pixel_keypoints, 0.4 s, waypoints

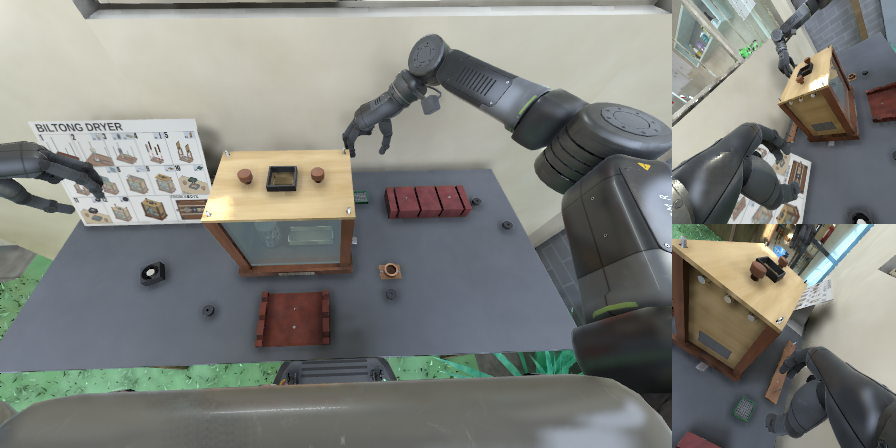R 80 -188 613, 0 55 84, -100 3 -2, 60, tips 15 9 124, 24 84 125, 6 84 125, -10 40 66, -21 39 59. L -460 -46 432, 16 43 89, -78 60 -15, 40, tips 15 -19 124, 24 -74 126, 6 -74 125, -10 -40 66, -22 -39 60. Base. Head -2 54. Camera 616, 0 -55 -84

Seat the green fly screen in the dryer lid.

R528408737536451703513452702t499500500i500500500m500500500r500500500l500500500 L150391498227476498261445500t500500500i500500500m500500500r500500500l500500500 B500500500 E500500
